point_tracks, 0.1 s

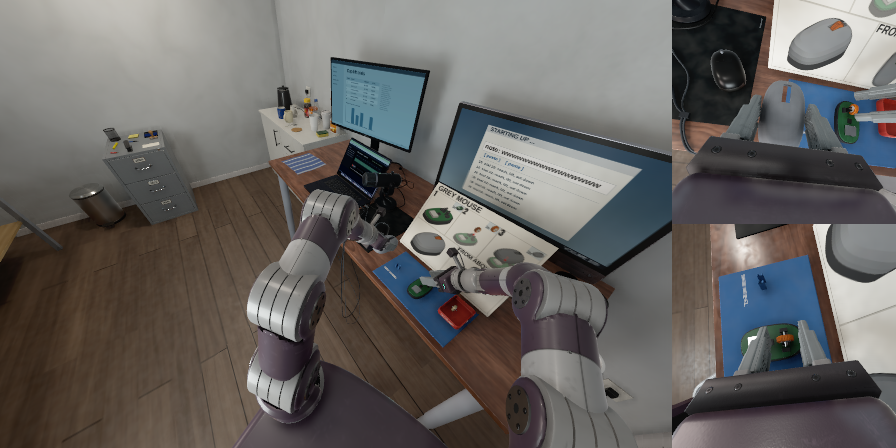R 339 195 817, -36 17 92, 84 -36 40, 40. L 191 67 852, 61 23 76, 55 56 -62, 61. Base. Camera 756, 0 -73 -68
0: (456.2, 278.4, 0.707)
1: (422.4, 280.3, 0.805)
2: (433.5, 272.9, 0.829)
10: (369.5, 234.4, 0.761)
11: (392.7, 247.2, 0.827)
12: (378.0, 234.2, 0.877)
base: (0.000, 0.000, 0.000)

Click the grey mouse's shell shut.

0: (463.9, 280.7, 0.684)
1: (428.1, 282.3, 0.782)
2: (439.4, 274.6, 0.806)
10: (377.5, 242.0, 0.749)
11: (400.0, 253.7, 0.816)
12: (385.9, 241.1, 0.862)
